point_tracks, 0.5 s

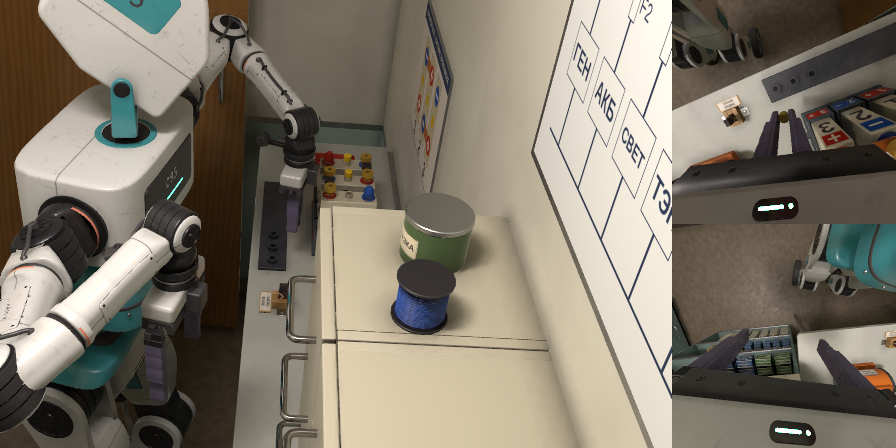R -247 211 1316, -9 80 59, 23 -56 80, 128. L -95 -2 1922, -9 80 59, 21 -56 80, 17. Base. Camera 1253, 9 -80 -59
0: (173.7, 301.3, 1.245)
1: (156.4, 394.1, 1.257)
2: (192.5, 328.1, 1.375)
10: (296.2, 178.0, 1.851)
11: (294.8, 217.7, 1.937)
12: (290.6, 227.0, 1.907)
base: (0.000, 0.000, 0.000)

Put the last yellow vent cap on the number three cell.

0: (173.7, 301.3, 1.245)
1: (156.5, 394.0, 1.257)
2: (192.5, 328.0, 1.375)
10: (341.2, 137.7, 1.827)
11: (336.1, 181.6, 1.906)
12: (335.7, 186.5, 1.890)
